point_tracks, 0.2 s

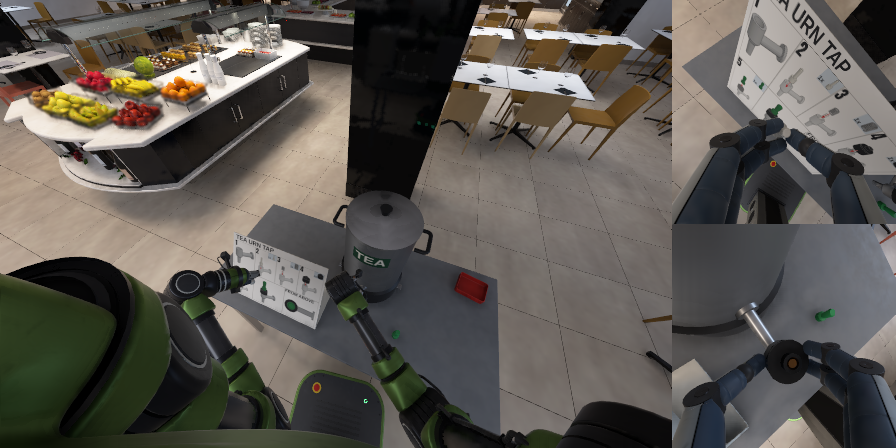R 77 282 830, 45 58 67, 57 39 -72, 39, tips 0 -28 145, 12 28 146, -12 28 147. L -298 185 765, 2 23 97, 94 -34 6, 0, tips 0 10 145, 12 -9 147, -12 -4 145. Base. Camera 991, 0 -63 -78
0: (341.6, 286.3, 0.749)
1: (350.7, 294.2, 0.851)
2: (360.8, 304.2, 0.809)
3: (0.000, -0.028, 0.145)
4: (0.012, 0.028, 0.146)
5: (-0.012, 0.028, 0.147)
10: (231.1, 277.7, 0.648)
11: (250.5, 276.2, 0.765)
12: (244.8, 278.3, 0.764)
13: (0.000, 0.010, 0.145)
14: (0.012, -0.009, 0.147)
15: (-0.012, -0.004, 0.145)
base: (0.000, 0.000, 0.000)

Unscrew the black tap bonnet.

0: (342.7, 293.2, 0.734)
1: (350.8, 297.5, 0.840)
2: (360.8, 301.5, 0.817)
3: (0.000, 0.003, 0.132)
4: (0.012, 0.003, 0.139)
5: (-0.012, 0.003, 0.138)
10: (231.1, 277.7, 0.648)
11: (250.4, 276.2, 0.765)
12: (244.8, 278.3, 0.764)
13: (0.000, 0.006, 0.143)
14: (0.012, -0.001, 0.144)
15: (-0.012, -0.003, 0.145)
